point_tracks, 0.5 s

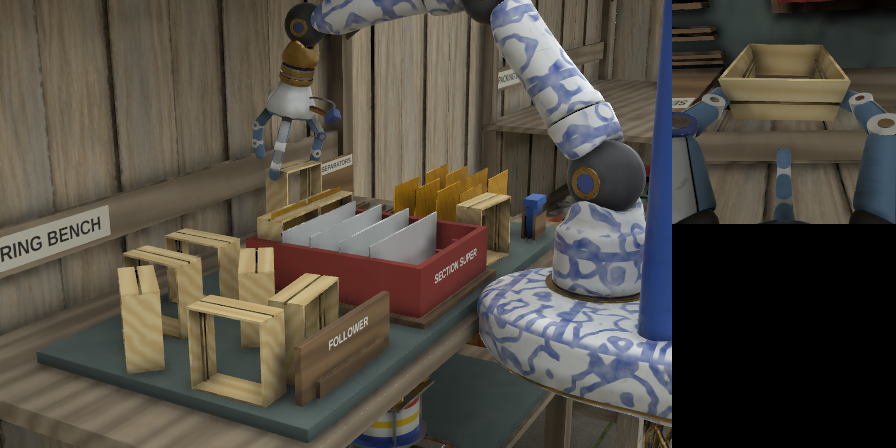R -101 -117 1666, -20 89 41, -88 2 -47, 105, tips 0 -68 147, 57 36 146, -39 22 147. Base. Camera 1373, -1 -96 -27
0: (291.6, 96.3, 1.617)
1: (310.4, 159.1, 1.695)
2: (248.2, 158.1, 1.637)
3: (0.000, -0.068, 0.147)
4: (0.057, 0.036, 0.146)
5: (-0.039, 0.022, 0.147)
base: (0.000, 0.000, 0.000)

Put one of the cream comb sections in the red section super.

0: (318.7, 74.9, 1.575)
1: (318.4, 136.3, 1.664)
2: (265.4, 127.4, 1.606)
3: (-0.001, -0.057, 0.148)
4: (0.048, 0.020, 0.147)
